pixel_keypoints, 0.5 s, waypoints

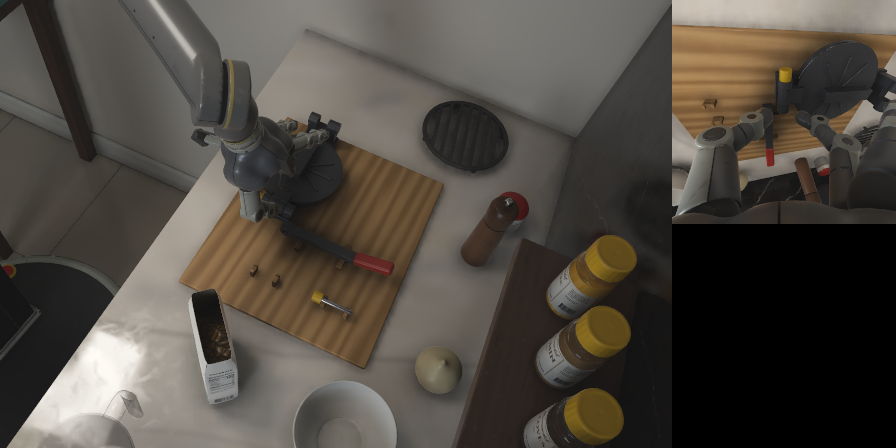R -99 -51 1041, 18 42 89, 41 -85 32, 29, tips 0 -27 176, 30 124 157, 0 25 178, -30 125 157. Camera 962, 12 -52 -85

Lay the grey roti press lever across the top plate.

R482448495493529485505492489t500500500i500500500m500500500r500500500
